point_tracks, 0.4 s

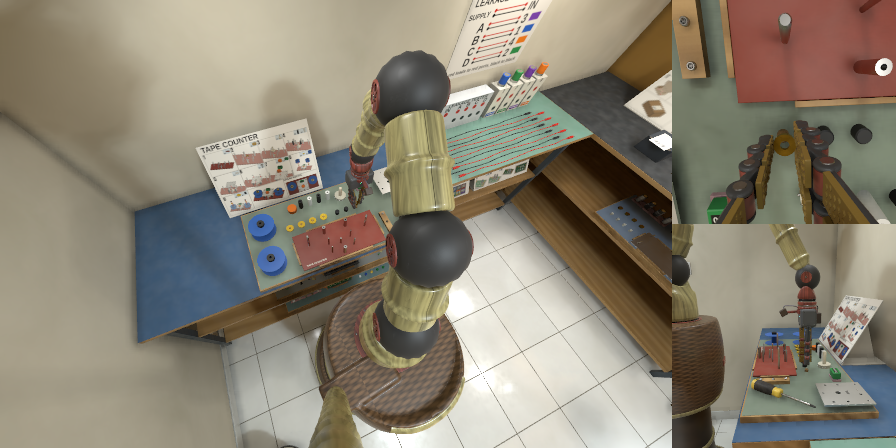R 84 -95 1033, 0 48 88, -93 33 -18, 20. Camera 1725, 0 -49 -87
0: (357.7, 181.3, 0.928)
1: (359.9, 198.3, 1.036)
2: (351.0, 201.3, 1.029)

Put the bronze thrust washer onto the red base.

0: (351.6, 190.1, 0.857)
1: (354.0, 207.6, 0.965)
2: (345.8, 210.5, 0.959)
